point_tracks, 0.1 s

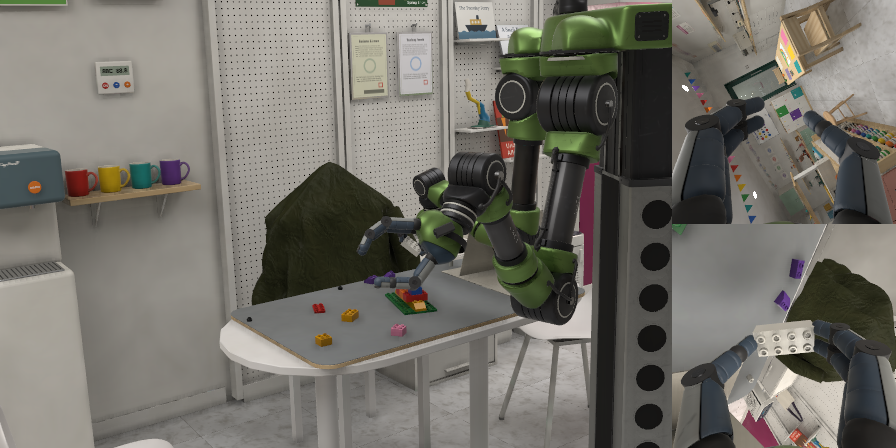R 242 63 2371, -38 62 69, -76 -63 15, 58, tips 0 -37 145, 12 38 147, -12 38 147. L 62 63 1217, -91 38 -19, 41 88 -22, 43, tips 0 30 145, 12 -29 146, -12 -29 146. Base. Camera 1422, -4 -98 -20
0: (430.8, 219.2, 2.288)
1: (422.6, 251.3, 2.365)
2: (403.1, 235.5, 2.376)
3: (0.000, -0.037, 0.145)
4: (0.012, 0.038, 0.147)
5: (-0.012, 0.038, 0.147)
10: (440.2, 234.0, 1.239)
11: (382.4, 280.4, 1.210)
12: (365.6, 245.1, 1.224)
13: (0.000, 0.030, 0.145)
14: (0.012, -0.029, 0.146)
15: (-0.012, -0.029, 0.146)
base: (0.000, 0.000, 0.000)

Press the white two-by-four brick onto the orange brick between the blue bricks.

0: (432.0, 221.8, 2.265)
1: (418.3, 252.8, 2.339)
2: (407.5, 236.4, 2.362)
3: (0.000, -0.016, 0.140)
4: (0.012, 0.019, 0.144)
5: (-0.012, 0.019, 0.144)
10: (440.2, 233.8, 1.239)
11: (382.4, 280.4, 1.210)
12: (365.6, 245.0, 1.224)
13: (0.000, 0.030, 0.146)
14: (0.012, -0.030, 0.146)
15: (-0.012, -0.030, 0.146)
